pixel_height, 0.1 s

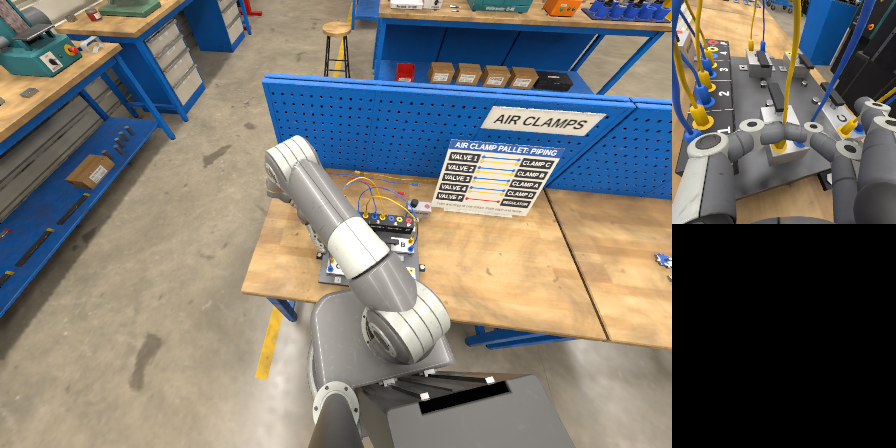R 2 795 462, 80 38 -46, -43 -16 -89, 0, tips 0 -11 157, 30 95 177, 0 6 161, -30 95 176. Base. Camera 891, 0 85 52, 100 0 0

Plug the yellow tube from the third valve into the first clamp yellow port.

R336228095t500524482i500500500m500461465r500500500 B500500500
